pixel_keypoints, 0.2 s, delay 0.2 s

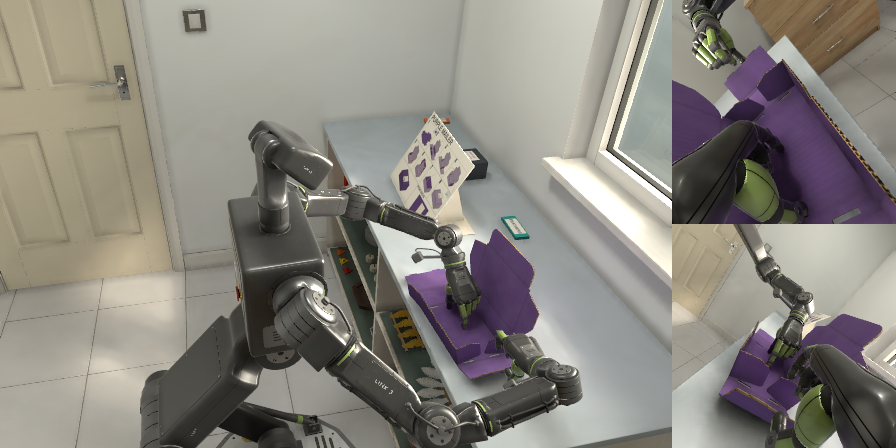R 397 327 1409, -15 46 88, -23 -88 42, 27, tips 16 18 106, 16 77 108, 6 44 74, -10 40 66, -22 39 60. L 336 253 1634, 5 81 58, -32 -54 78, 45, tips 16 -6 124, 15 -89 125, 6 -43 74, -10 -41 66, -21 -40 59. Base. Camera 1905, 1 -83 -56

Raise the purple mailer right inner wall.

R681655502661683508655650505t500498500m500500500r500500500l500500500 L621589504613629500622647507t503495500i500500501m500500500r500500500l500500500 B500500500
